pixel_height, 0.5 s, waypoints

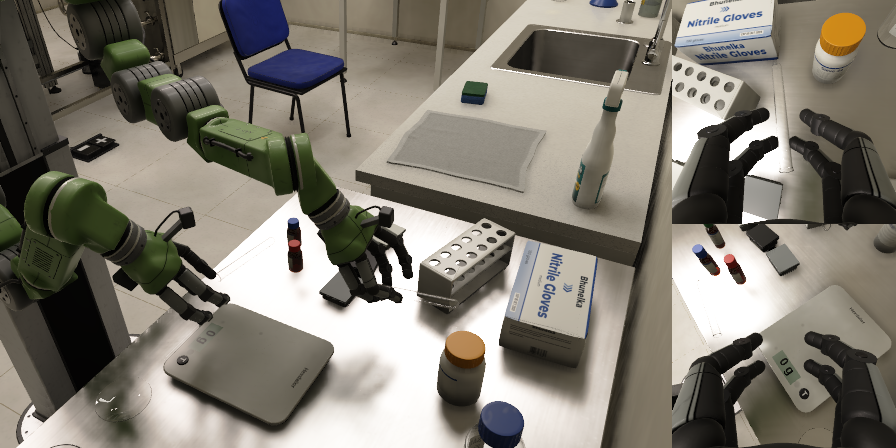R -207 591 653, 51 82 28, 47 1 -88, 46, tips 18 -31 147, 18 31 147, -18 32 146, -18 -31 146. L 76 598 674, 58 81 -10, -40 18 -90, 33, tips 18 25 146, 18 -24 146, -18 -13 146, -18 14 146. Camera 695, -1 58 81, 100 2 0

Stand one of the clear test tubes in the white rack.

R206292105500500500499i500500500m500500500r500500500 L413247138554550489501t500500500i500500500m501516493r499485494
